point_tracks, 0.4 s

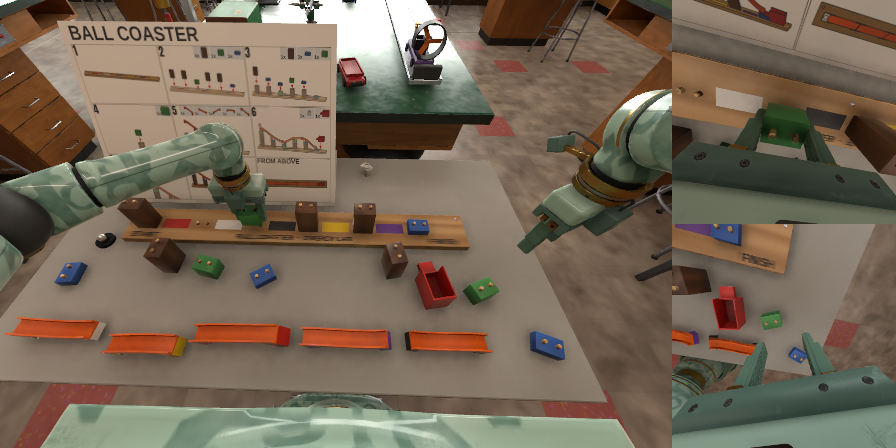R 347 26 432, 1 60 80, 92 -32 23, 50. L -210 -22 631, 1 58 82, 100 2 -2, 50. Base. Head 1 54. Camera 1320, 0 -59 -81
0: (597.0, 188.4, 0.335)
1: (523.9, 245.2, 0.423)
2: (553.7, 231.4, 0.440)
10: (234.7, 179.5, 0.533)
11: (264.5, 214.4, 0.631)
12: (236.8, 213.8, 0.632)
base: (0.000, 0.000, 0.000)
head: (0.023, 0.944)

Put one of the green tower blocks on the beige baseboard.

0: (596.9, 188.6, 0.335)
1: (523.8, 245.4, 0.424)
2: (553.6, 231.5, 0.440)
10: (235.9, 181.0, 0.540)
11: (262.3, 215.8, 0.636)
12: (240.4, 215.4, 0.637)
